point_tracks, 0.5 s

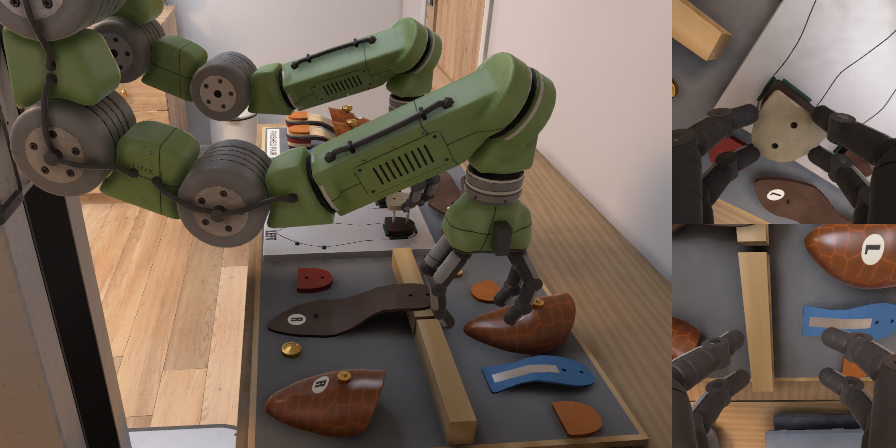R 166 98 737, -1 88 48, 99 -4 9, 59, tips 19 -38 147, 18 37 147, -18 37 146, -18 -37 147. L 114 -49 1075, -1 88 48, -65 -37 66, 40, tips 18 29 146, 18 -27 146, -18 -28 146, -18 29 146. Base. Camera 565, 1 -88 -48
0: (487.4, 216.8, 0.679)
1: (441.9, 307.4, 0.733)
2: (506.5, 304.0, 0.740)
3: (0.019, -0.038, 0.147)
4: (0.018, 0.037, 0.147)
5: (-0.018, 0.037, 0.146)
6: (-0.018, -0.037, 0.147)
10: (404.8, 129.4, 1.018)
11: (388.3, 189.3, 1.095)
12: (413.3, 201.0, 1.056)
13: (0.018, 0.029, 0.146)
14: (0.018, -0.027, 0.146)
15: (-0.018, -0.028, 0.146)
16: (-0.018, 0.029, 0.146)
base: (0.000, 0.000, 0.000)

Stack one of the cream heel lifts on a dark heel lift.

0: (487.6, 216.7, 0.679)
1: (441.9, 307.4, 0.733)
2: (506.7, 304.0, 0.741)
6: (-0.018, -0.038, 0.147)
10: (404.6, 133.6, 1.017)
11: (391.4, 194.1, 1.091)
12: (410.2, 202.9, 1.062)
13: (0.019, 0.026, 0.145)
14: (0.018, -0.024, 0.145)
15: (-0.018, -0.023, 0.145)
16: (-0.018, 0.023, 0.145)
